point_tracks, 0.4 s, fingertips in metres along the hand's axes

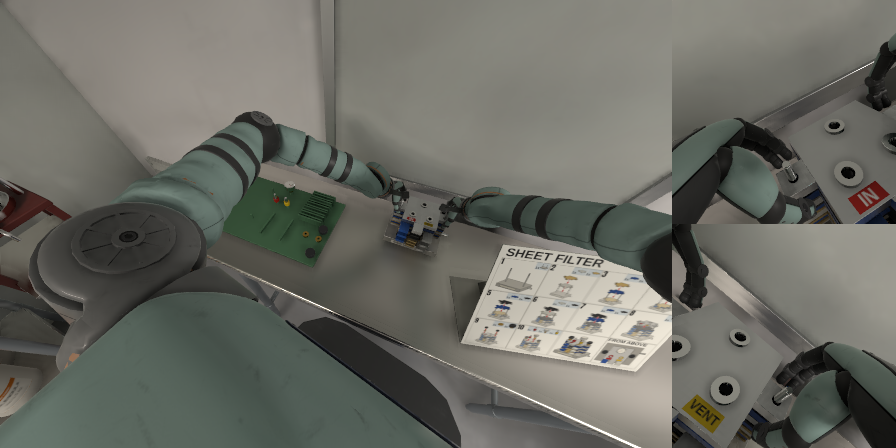R 337 -17 692, -15 54 83, 39 -73 55, 45, tips 13 10 104, 18 67 105, 3 68 105. L 209 -64 724, 39 67 63, -41 74 -53, 45, tips 13 -11 104, 18 -68 106, 3 -68 105. Base. Head 33 54. Camera 674, 0 -59 -81
0: (469.3, 192.1, 0.592)
1: (442.9, 225.4, 0.674)
2: (445.5, 210.2, 0.709)
3 thumb: (0.013, 0.010, 0.104)
4 index: (0.018, 0.067, 0.105)
5 middle: (0.003, 0.068, 0.105)
10: (391.2, 173.2, 0.648)
11: (397.1, 210.4, 0.707)
12: (402.2, 196.6, 0.741)
13 thumb: (0.013, -0.011, 0.104)
14 index: (0.018, -0.068, 0.106)
15 middle: (0.003, -0.068, 0.105)
base: (0.000, 0.000, 0.000)
head: (0.568, 0.934)

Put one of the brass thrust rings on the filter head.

0: (478.6, 178.7, 0.554)
1: (449.5, 215.7, 0.635)
2: (451.9, 200.2, 0.671)
3 thumb: (0.013, 0.011, 0.104)
10: (392.8, 162.8, 0.616)
11: (399.2, 202.1, 0.676)
12: (403.8, 188.7, 0.709)
13 thumb: (0.013, -0.014, 0.104)
14 index: (0.017, -0.065, 0.106)
15 middle: (0.003, -0.065, 0.105)
head: (0.567, 0.934)
